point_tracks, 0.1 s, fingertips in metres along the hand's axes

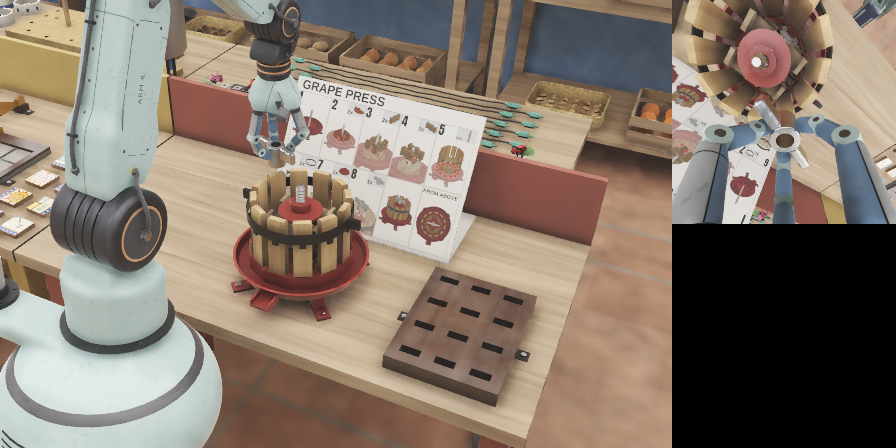R -111 -141 1404, -2 81 58, -95 -19 23, 26, tips 0 -21 145, 20 12 146, -17 9 146. Base. Camera 946, 2 -82 -58
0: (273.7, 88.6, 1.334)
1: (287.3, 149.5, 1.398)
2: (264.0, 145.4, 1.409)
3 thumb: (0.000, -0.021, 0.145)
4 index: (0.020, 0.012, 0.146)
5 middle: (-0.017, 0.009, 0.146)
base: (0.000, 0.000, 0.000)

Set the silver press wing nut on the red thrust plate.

0: (286.2, 90.1, 1.299)
1: (296.1, 150.4, 1.369)
2: (278.5, 150.7, 1.367)
3 thumb: (0.000, 0.005, 0.130)
4 index: (-0.015, -0.009, 0.120)
5 middle: (0.016, -0.009, 0.120)
